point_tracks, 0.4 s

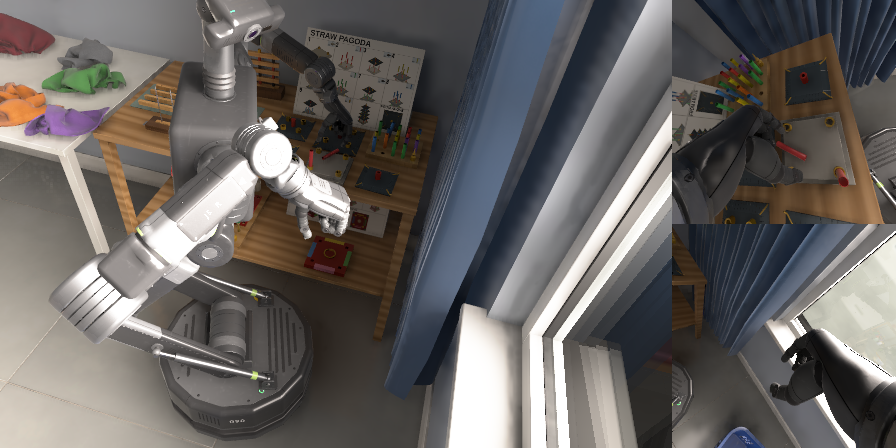R -24 11 884, -8 71 70, 98 -9 20, 23, tips 15 20 125, 15 73 125, 7 44 74, -10 40 66, -22 39 59. L -10 -264 1565, -33 78 54, -93 -16 -32, 45, tips 15 -3 126, 15 -83 125, 6 -43 74, -10 -40 66, -21 -39 60. Base. Camera 1757, 8 -71 -70
0: (325.6, 177.3, 0.800)
1: (309.5, 230.5, 0.880)
2: (333.2, 228.2, 0.888)
3: (0.015, 0.020, 0.125)
4: (0.015, 0.073, 0.125)
5: (0.007, 0.044, 0.074)
6: (-0.010, 0.040, 0.066)
7: (-0.022, 0.039, 0.059)
10: (344.5, 105.5, 1.500)
11: (322.2, 137.5, 1.554)
12: (341.3, 142.0, 1.576)
13: (0.015, -0.003, 0.126)
14: (0.015, -0.083, 0.125)
15: (0.006, -0.043, 0.074)
16: (-0.010, -0.040, 0.066)
17: (-0.021, -0.039, 0.060)
base: (0.000, 0.000, 0.000)

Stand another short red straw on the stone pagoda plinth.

0: (325.8, 177.4, 0.800)
1: (309.6, 230.6, 0.880)
2: (333.3, 228.3, 0.888)
4: (0.015, 0.074, 0.125)
7: (-0.021, 0.039, 0.059)
10: (345.7, 102.4, 1.520)
11: (326.2, 135.8, 1.569)
12: (340.4, 140.5, 1.575)
13: (0.015, -0.016, 0.125)
14: (0.015, -0.070, 0.125)
